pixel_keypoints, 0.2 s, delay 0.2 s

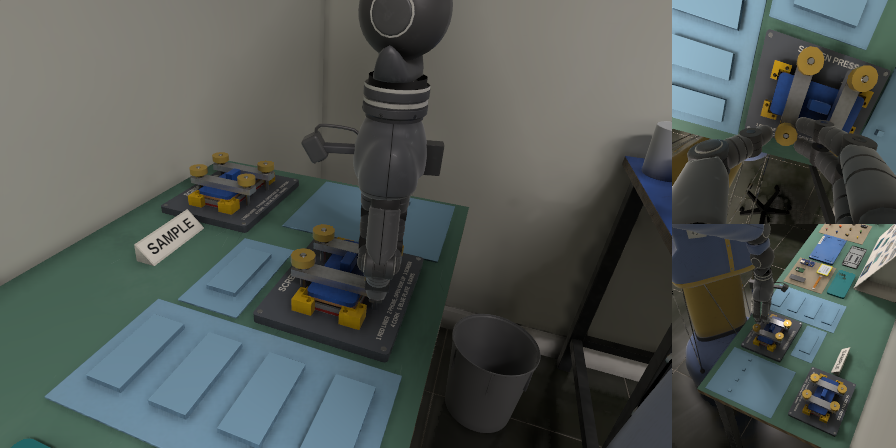R 48 52 490, -4 87 49, 13 -48 86, 29, tips 0 -26 177, 15 25 178, -15 25 178. Camera 1157, 4 -87 -50

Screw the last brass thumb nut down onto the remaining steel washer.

R552419501556580514530552490t500501500i500500500m500501500
